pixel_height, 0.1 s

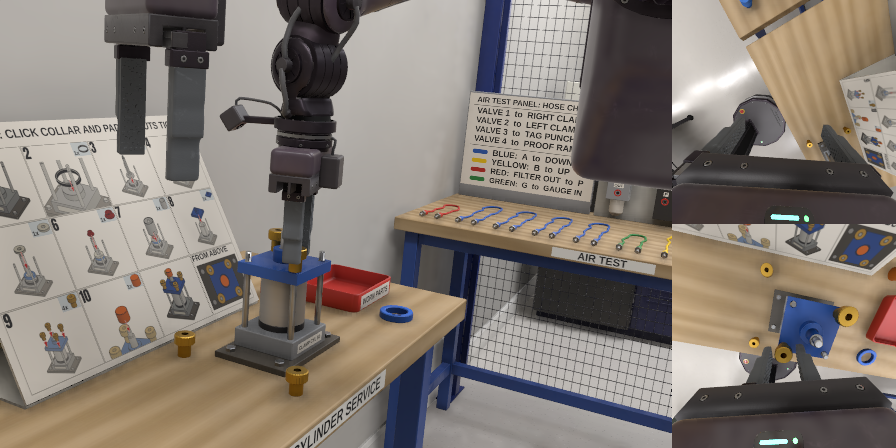R -29 214 825, 0 100 0, 19 0 98, 33. L -127 71 530, 0 100 0, -52 0 86, 110. Base. Camera 358, 2 21 98, 100 -8 0

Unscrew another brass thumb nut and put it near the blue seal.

R296248144500500500500 L153149286 B500500500
